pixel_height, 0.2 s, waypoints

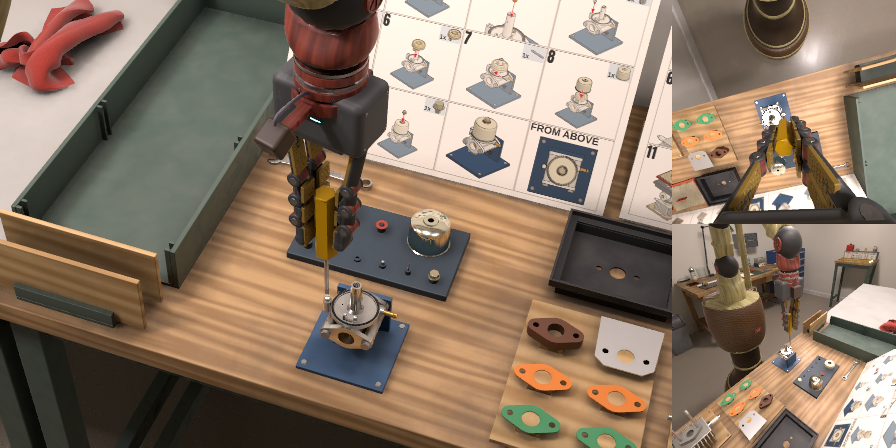R 7 769 753, 0 100 0, -84 0 54, 21. Base. Camera 947, 1 71 70, 100 -2 0

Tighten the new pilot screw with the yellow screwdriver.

R327225175500500500491 B500500500
